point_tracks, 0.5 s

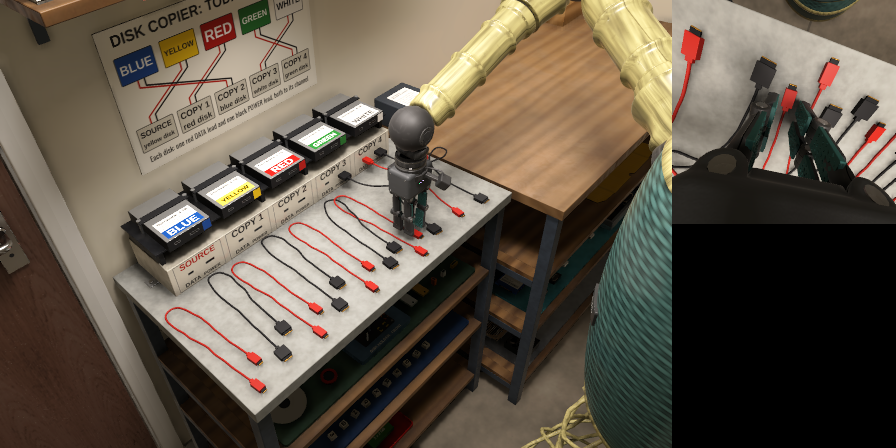R 159 -8 1262, 6 76 65, -70 50 -51, 25. Camera 861, -7 -75 -65
0: (409.3, 174.6, 1.184)
1: (414.8, 214.4, 1.274)
2: (401.7, 224.6, 1.250)

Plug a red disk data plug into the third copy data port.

0: (409.8, 178.4, 1.190)
1: (415.1, 217.7, 1.280)
2: (402.0, 228.0, 1.256)
